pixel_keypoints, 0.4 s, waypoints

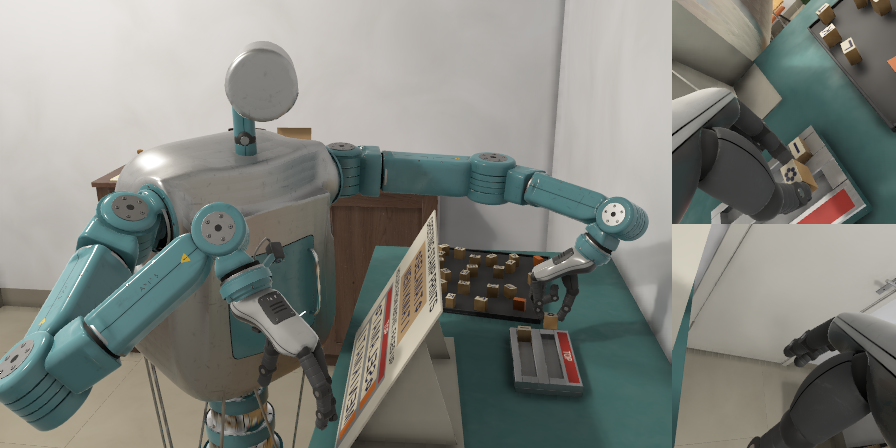R -52 213 846, 3 95 32, 71 21 -68, 96, tips 15 -12 123, 21 106 124, 4 106 125. L 400 167 1270, 3 95 32, 98 4 -18, 10, tips 15 -29 124, 15 -62 125, 6 -45 62. Base. Camera 650, -3 -95 -32

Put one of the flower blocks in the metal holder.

L714557507715645508704644506t501484495i502514495m500500500 B500500500
